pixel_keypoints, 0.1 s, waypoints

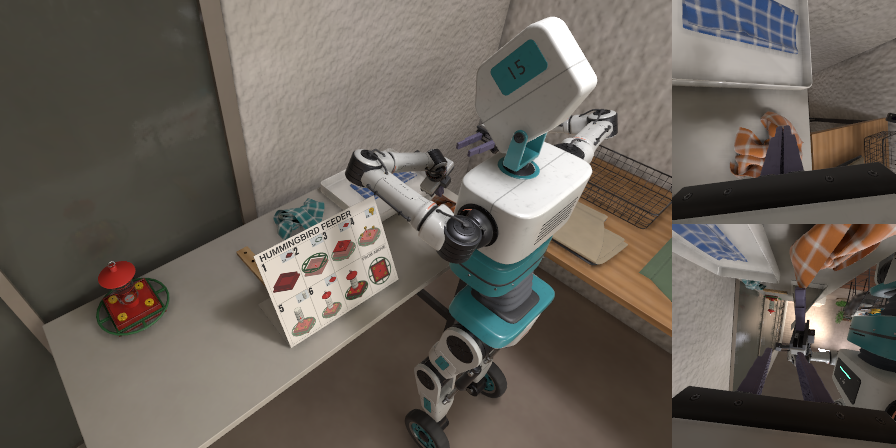R 463 -268 1540, -84 38 -39, 54 58 -61, 45. L 378 -116 1572, 28 30 91, 61 -79 8, 2. Base. Camera 1120, 0 -72 -69

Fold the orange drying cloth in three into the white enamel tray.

R651372500621380501634393501 L600421476602440477600442478 B500500500
